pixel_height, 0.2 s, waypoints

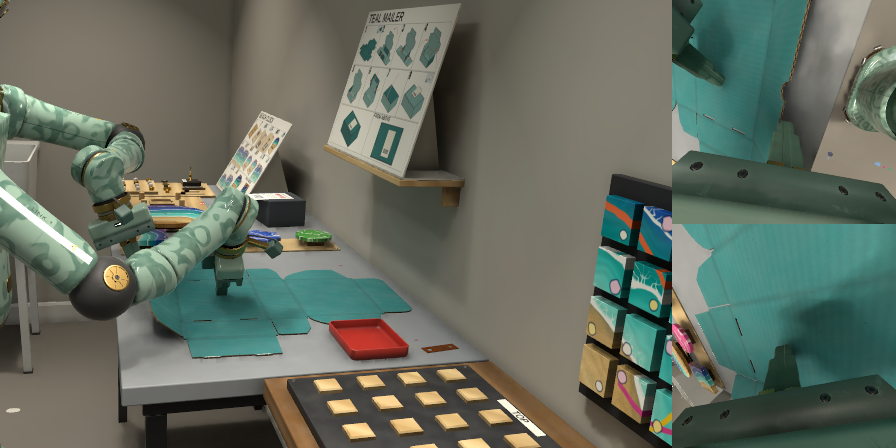R -191 452 1325, -15 84 52, 26 54 -80, 0. L -343 425 1314, 36 93 10, -90 37 -25, 0. Base. Camera 468, 1 23 97, 100 -7 0

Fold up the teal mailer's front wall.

R220292008499500501500 L159261061500500499500 B500500500
